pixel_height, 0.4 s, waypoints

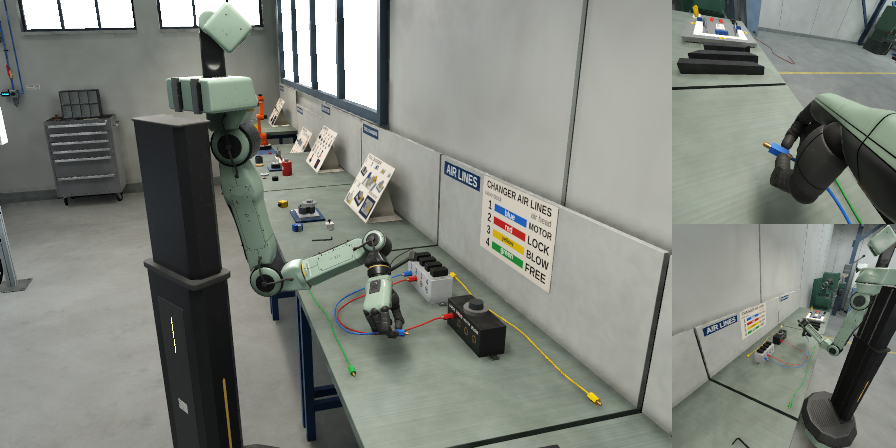R 145 754 1296, 34 92 -17, -43 -1 -90, 2, tips 23 40 128, 24 68 131, 8 53 81, -14 50 72. Base. Camera 848, -1 32 95, 100 3 0

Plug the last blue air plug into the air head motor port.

R414323107504466503498t501511496i502490495m500500496r500501497 B500500500
